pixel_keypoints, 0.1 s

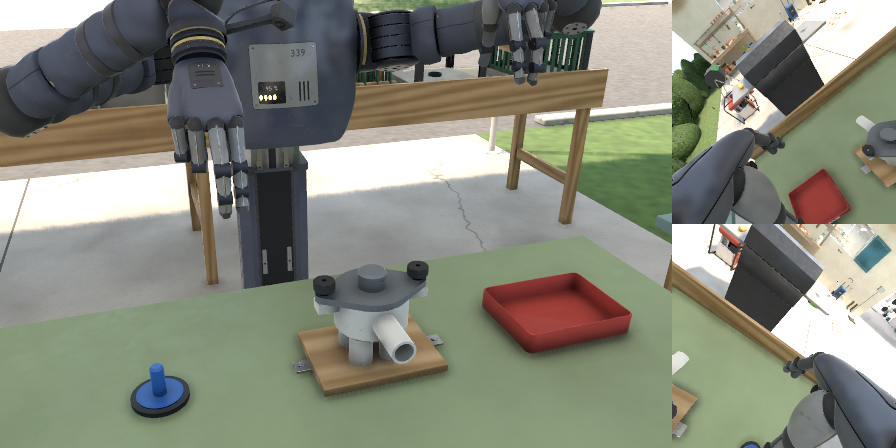R -121 -44 711, 0 91 41, 26 40 -88, 96, tips 15 -12 123, 24 105 124, 6 106 125, -10 40 66, -22 39 60. L 230 -216 872, 0 91 41, -26 -40 88, 96, tips 15 12 123, 24 -105 124, 6 -106 125, -10 -40 66, -22 -39 60. Base. Camera 558, 0 -91 -42

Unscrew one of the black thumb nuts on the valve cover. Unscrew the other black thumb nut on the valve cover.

R385287492387422494400478494t500500500i500500500m499500500r500500501l500500500 L680136493649258494691282494t500500500i500500500m500500500r500500501l500500500 B533500509
